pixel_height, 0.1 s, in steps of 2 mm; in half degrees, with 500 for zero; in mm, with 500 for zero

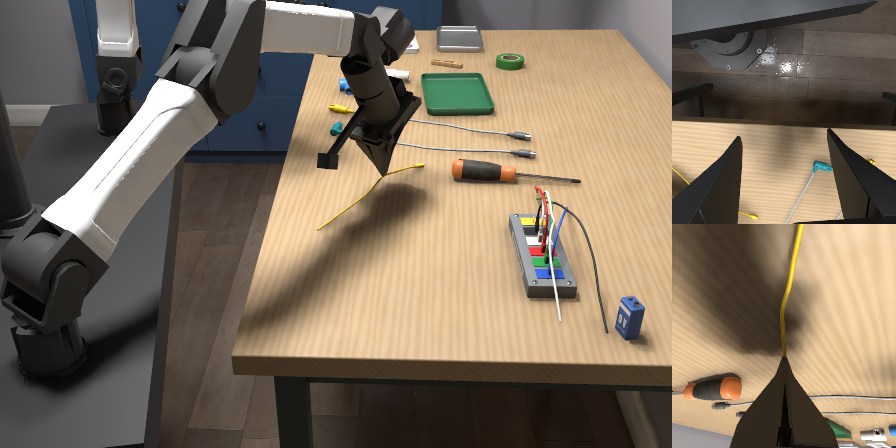R 61 529 1051, 32 88 36, -75 0 66, 0. L -160 377 1208, -11 99 0, -8 -1 100, 75. Camera 1369, -1 51 86, 100 2 0

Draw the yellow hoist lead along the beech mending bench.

R381169421498497500500 L243046496500500500500
